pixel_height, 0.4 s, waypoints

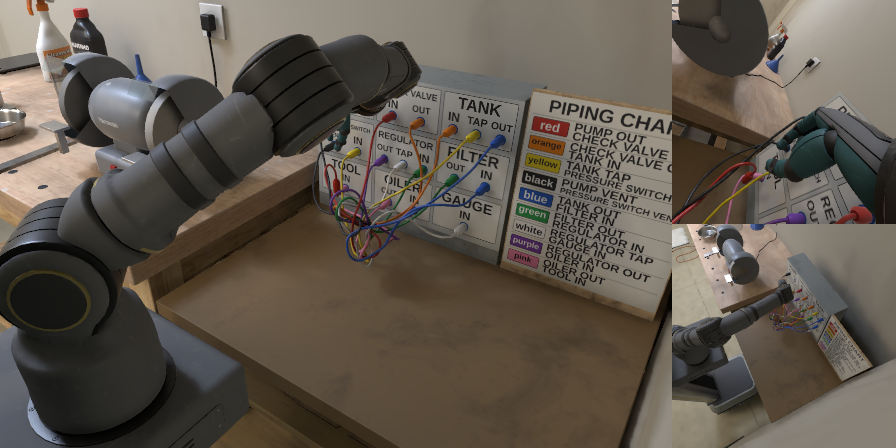R -6 352 883, -15 97 21, -44 -26 86, 9, tips 13 24 104, 13 55 105, 6 37 62. Base. Camera 550, 0 51 86, 100 1 0

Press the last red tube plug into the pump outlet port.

R334158159495508512500t500500500i501500500 B500500500
